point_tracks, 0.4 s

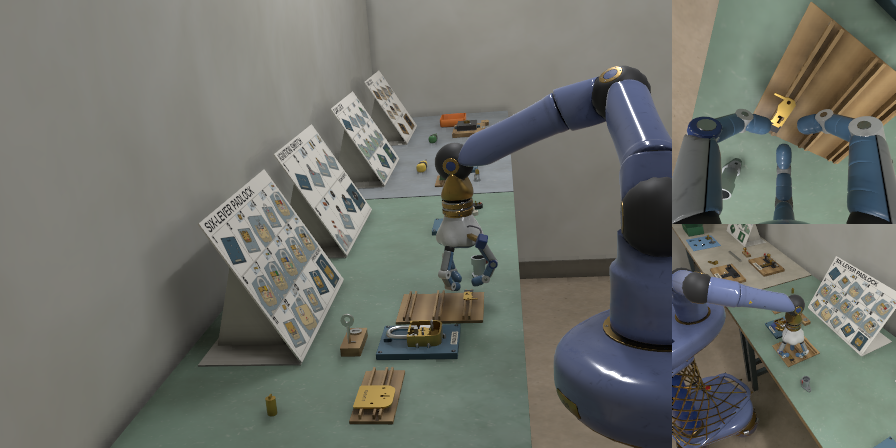R 253 123 1651, 11 96 27, -98 5 20, 32, tips 0 -24 133, 21 12 133, -20 12 132. Base. Camera 617, -10 -96 -27
0: (458.2, 227.0, 1.619)
1: (475.6, 284.3, 1.646)
2: (449.1, 285.3, 1.657)
3: (0.000, -0.024, 0.133)
4: (0.021, 0.012, 0.133)
5: (-0.020, 0.012, 0.132)
base: (0.000, 0.000, 0.000)

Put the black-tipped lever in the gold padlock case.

0: (459.6, 235.6, 1.619)
1: (477.2, 292.8, 1.645)
2: (450.4, 293.7, 1.656)
5: (-0.021, 0.012, 0.133)
